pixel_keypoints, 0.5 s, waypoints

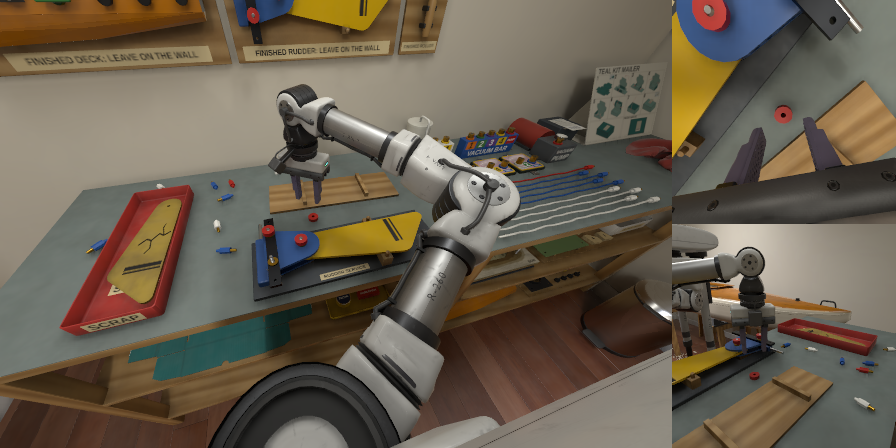R -74 -74 608, 0 71 70, -94 -24 25, 44. Base. Camera 474, 0 -71 -71

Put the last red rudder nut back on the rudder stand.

R472422579486476581465476557 B500500500
